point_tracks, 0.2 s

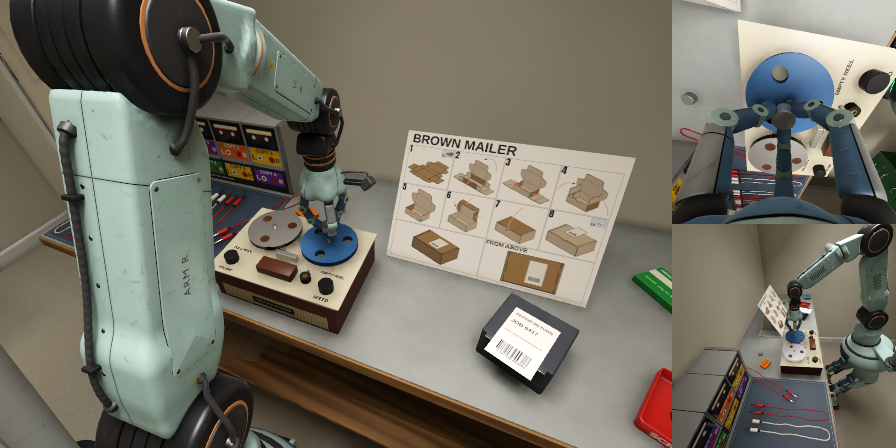R -16 1 743, 8 75 65, -71 50 -49, 21, tips 0 -18 145, 15 9 146, -17 9 146. Base. Camera 1454, -8 -75 -65
0: (321.2, 176.0, 0.665)
1: (334.2, 218.8, 0.753)
2: (320.3, 228.4, 0.733)
3: (0.000, -0.018, 0.145)
4: (0.015, 0.009, 0.146)
5: (-0.017, 0.009, 0.146)
base: (0.000, 0.000, 0.000)

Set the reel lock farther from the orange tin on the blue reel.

0: (320.4, 181.0, 0.665)
1: (330.4, 225.0, 0.750)
2: (322.1, 231.5, 0.736)
3: (0.000, 0.000, 0.135)
4: (-0.008, -0.005, 0.130)
5: (0.009, -0.005, 0.129)
